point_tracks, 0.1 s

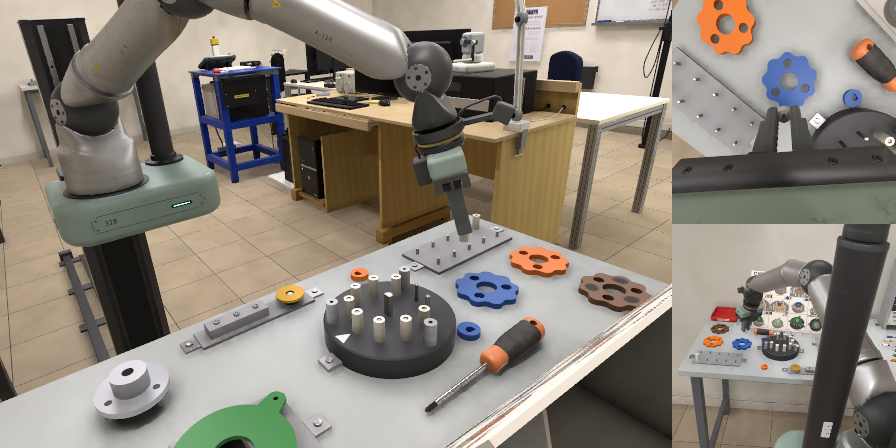R 188 -2 666, 33 88 34, -16 41 -90, 13. Base. Camera 389, -6 -91 -40
0: (441.4, 145.9, 0.625)
1: (460.6, 217.5, 0.681)
2: (462.8, 226.5, 0.651)
base: (0.000, 0.000, 0.000)

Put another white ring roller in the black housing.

0: (423.7, 157.1, 0.581)
1: (446.0, 234.6, 0.631)
2: (447.0, 241.0, 0.613)
